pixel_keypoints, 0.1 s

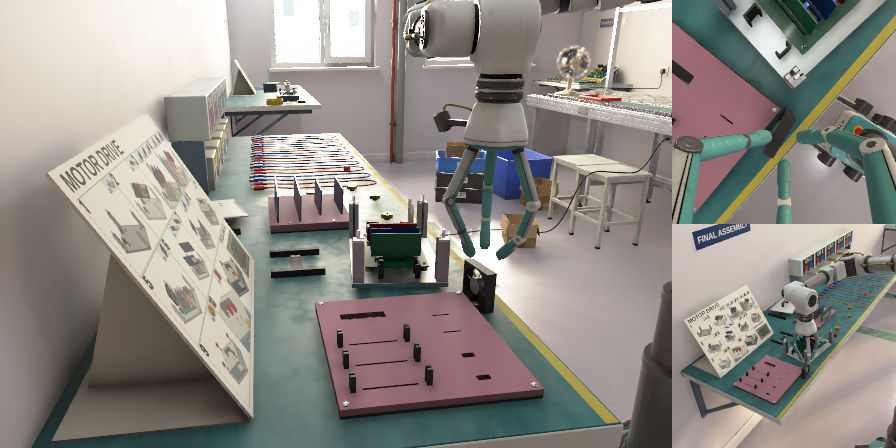R 212 33 749, 1 95 32, 95 -10 28, 32, tips 0 -23 199, 19 11 199, -19 11 199. Base. Camera 361, -1 -95 -32

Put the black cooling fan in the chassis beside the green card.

R656409500630536501666531498t500500500i500500500m501500500 B500500500
